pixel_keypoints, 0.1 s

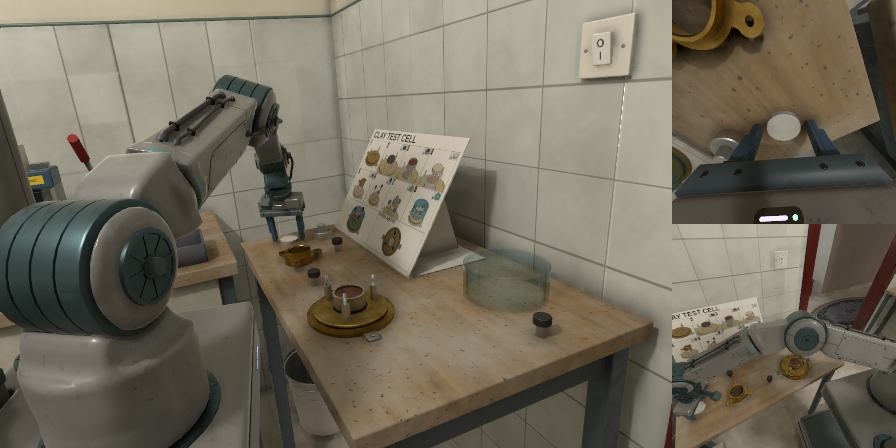R -128 32 1138, 13 86 49, -98 5 17, 64. Base. Camera 372, -9 -95 -30

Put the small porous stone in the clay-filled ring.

R443457500463516501441517498 B500500500
